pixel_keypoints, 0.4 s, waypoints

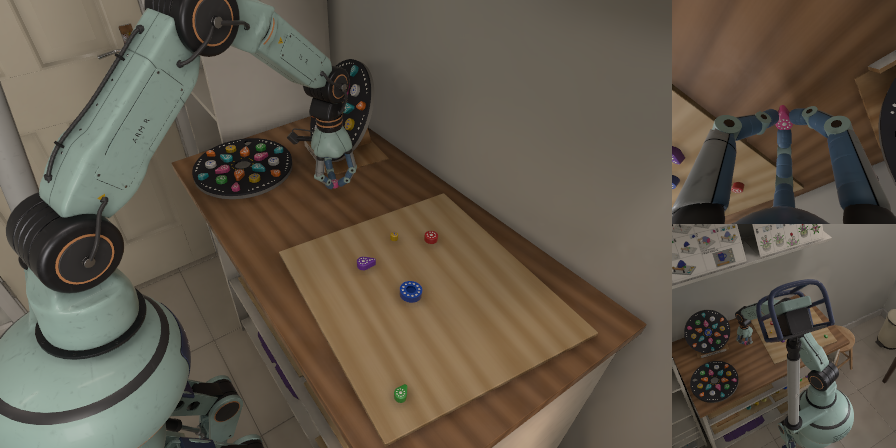R -4 -105 1122, 7 75 66, 66 -53 53, 14, tips 0 -15 145, 13 8 145, -13 8 145. Base. Camera 721, -5 -75 -66

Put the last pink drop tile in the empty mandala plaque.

R453349555456417547460403557t500524485i470481476m530483477 B500500500
